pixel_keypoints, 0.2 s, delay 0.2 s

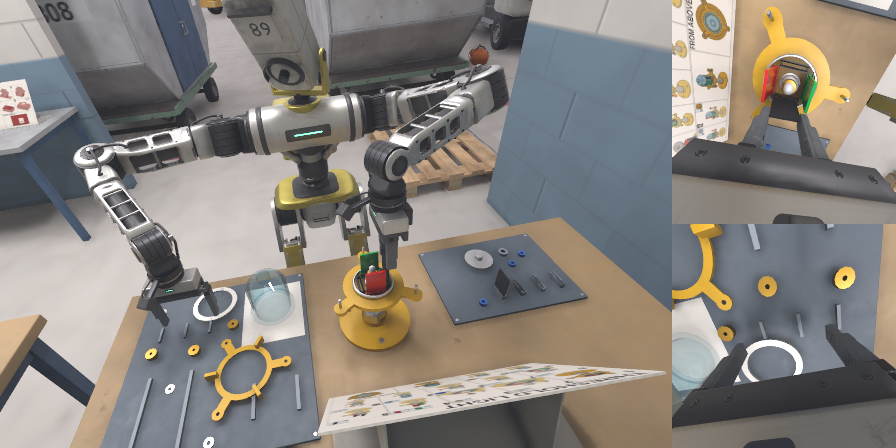R -350 219 785, 13 82 55, -98 19 -6, 110. L 107 66 672, 10 84 54, -14 -53 84, 39. Base. Camera 676, -10 -77 -63

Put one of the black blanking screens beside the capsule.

L551476497549544481552553530 B500500500
